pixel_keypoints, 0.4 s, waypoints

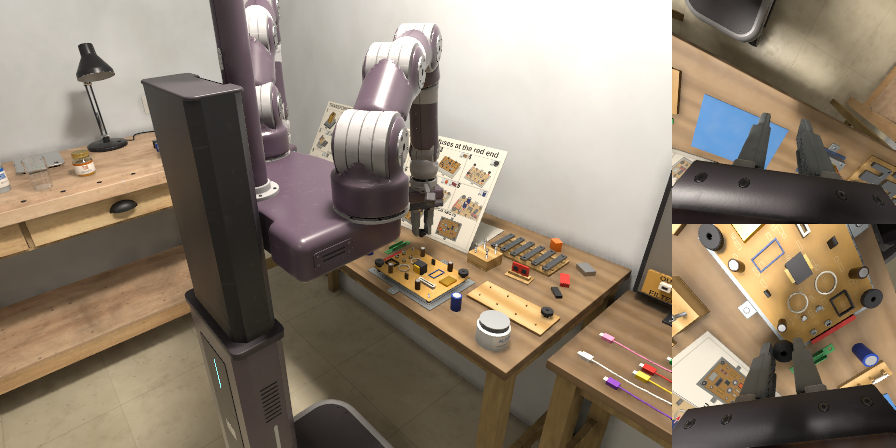R 232 15 1192, 6 89 46, -98 14 -16, 24. L -161 -127 1368, 5 89 46, -81 -23 53, 33. Base. Camera 678, -5 -88 -47

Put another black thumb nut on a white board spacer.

R577458526579516526573517526 L443382500 B500500500
